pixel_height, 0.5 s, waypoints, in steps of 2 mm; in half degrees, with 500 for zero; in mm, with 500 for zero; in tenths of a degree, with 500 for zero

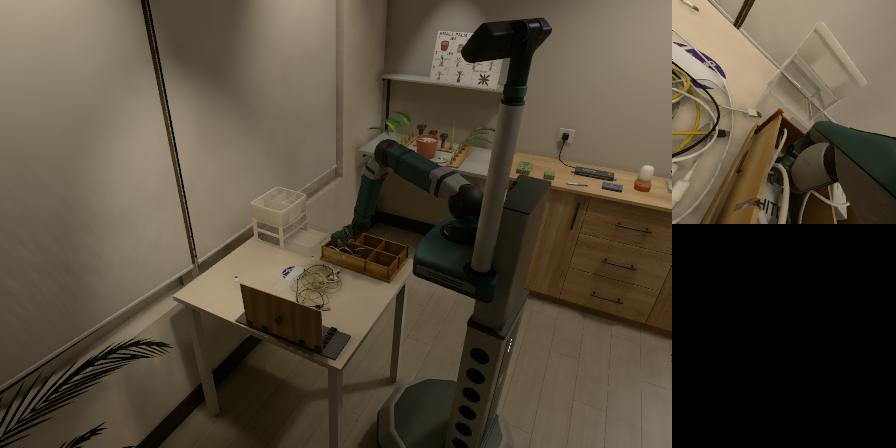R 11 1126 1670, 1 100 8, -71 -5 70, 0, tips 16 42 125, 23 48 125, 6 44 124. Base. Camera 1151, 0 51 86, 100 0 0

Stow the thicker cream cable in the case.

R337252015485527516500t501518493i498493497m499495497 B500500500
